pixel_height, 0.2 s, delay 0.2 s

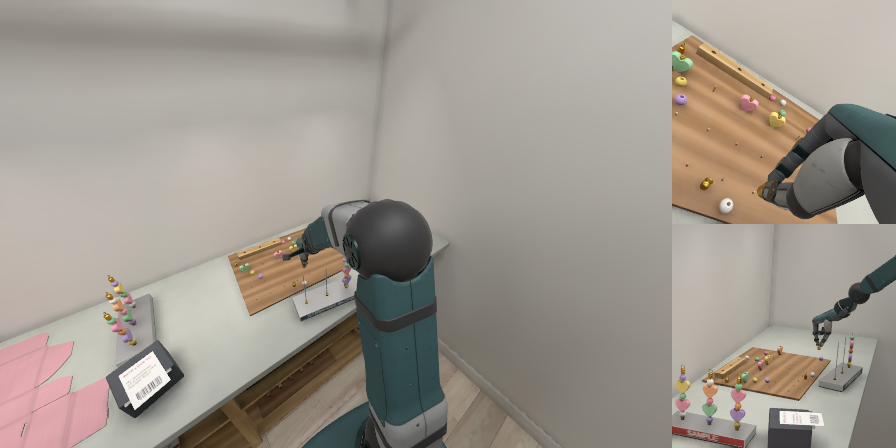R -116 572 583, -7 100 3, -31 -5 95, 0, tips 15 38 124, 17 51 125, 6 44 65. Base. Camera 717, 0 57 82, 100 0 0

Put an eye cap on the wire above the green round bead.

R331255183499520499500t502506498i500496499m500501499 B500500500
